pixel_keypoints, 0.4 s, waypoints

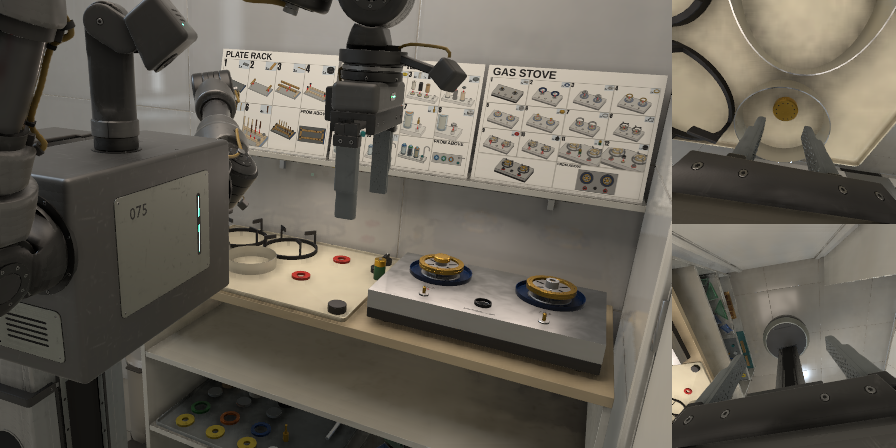R 31 -33 616, -5 95 30, -35 27 -90, 110. L -375 39 1691, -20 90 37, -47 24 -85, 51. Base. Camera 631, 5 -95 -30

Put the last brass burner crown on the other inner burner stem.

R534286500 L381485508 B500500500
